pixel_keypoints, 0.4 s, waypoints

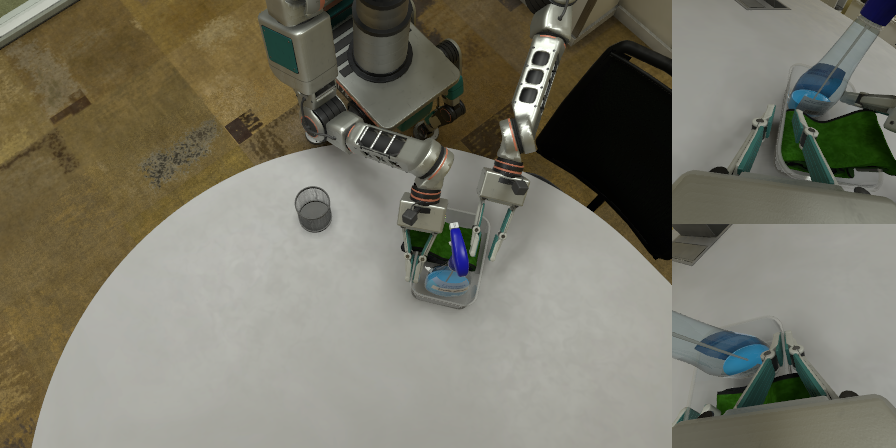R 172 112 1420, -9 92 39, -96 -18 20, 4. L 333 58 1431, -22 94 24, -97 -24 3, 31. Camera 1452, -4 -33 -94

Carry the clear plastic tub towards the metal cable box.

R583500500579574501571571500 L661462500641535499650538500
